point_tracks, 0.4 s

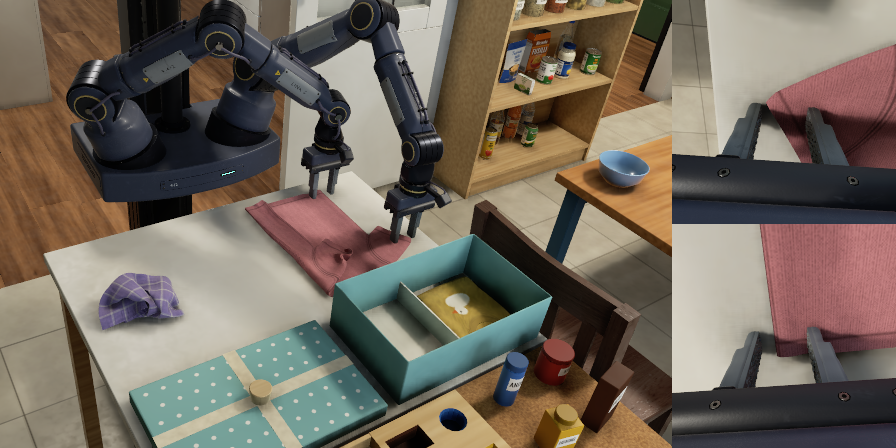R -35 -81 1702, -12 82 57, -82 23 -52, 41. L 154 24 1590, -13 82 56, -82 23 -52, 40. Base. Camera 945, 10 -81 -58
0: (326.6, 146.9, 1.635)
1: (331.2, 187.3, 1.718)
2: (310.4, 192.4, 1.687)
10: (412.0, 189.2, 1.522)
11: (391.8, 236.5, 1.574)
12: (412.1, 230.2, 1.605)
base: (0.000, 0.000, 0.000)

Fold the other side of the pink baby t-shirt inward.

0: (325.4, 148.2, 1.635)
1: (327.6, 189.2, 1.715)
2: (311.6, 193.1, 1.690)
10: (410.8, 190.7, 1.522)
11: (392.8, 237.2, 1.578)
12: (408.6, 232.3, 1.602)
